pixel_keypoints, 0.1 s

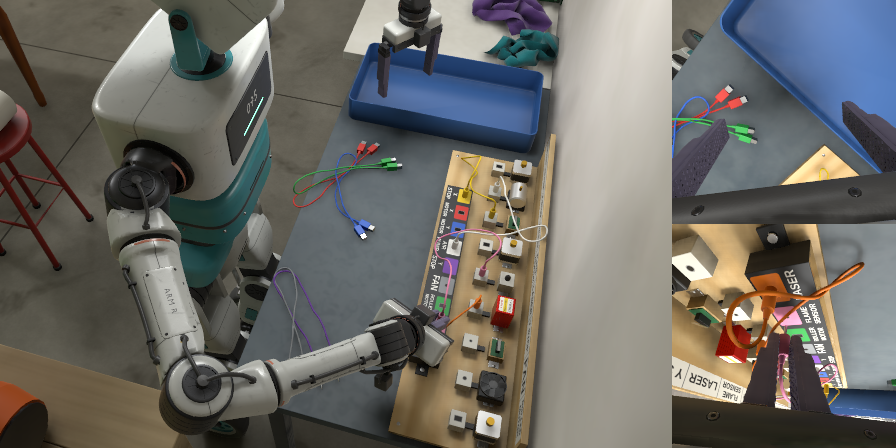R 197 184 1166, 46 0 89, -76 -52 39, 12. L 166 -343 1442, 0 60 80, 82 -46 35, 128. Base. Camera 1124, 1 -60 -80

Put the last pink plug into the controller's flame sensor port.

R579656502604647504596638500 L573220500 B500500500
